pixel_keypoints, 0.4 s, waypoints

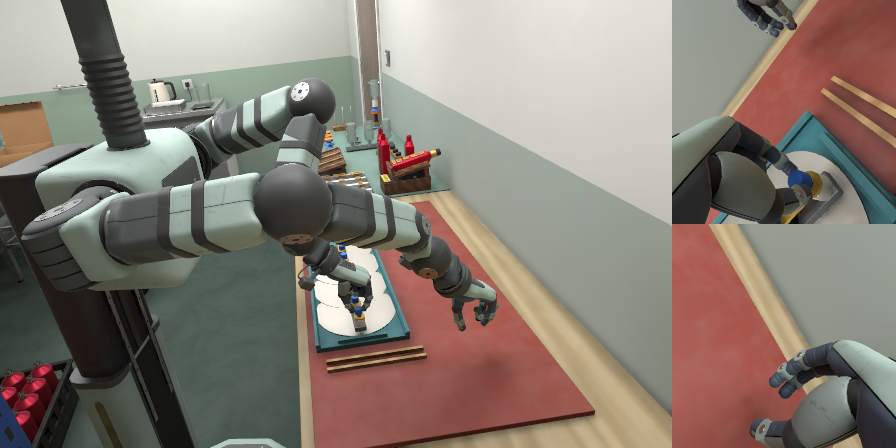R 254 182 814, 10 90 43, 93 -24 28, 29, tips 12 18 105, 20 60 105, 6 60 105, -9 34 55. L 47 175 915, 12 89 43, -99 15 -4, 4, tips 13 -27 104, 13 -50 105, 5 -38 53, -9 -36 47. Base. Camera 1434, -10 -90 -43

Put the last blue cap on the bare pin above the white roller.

R636562501622650500646637501t500500500i500500500m500501500r500500500 L515554505517628505526626504t502485494i502514495m500501501r500500500 B500501500
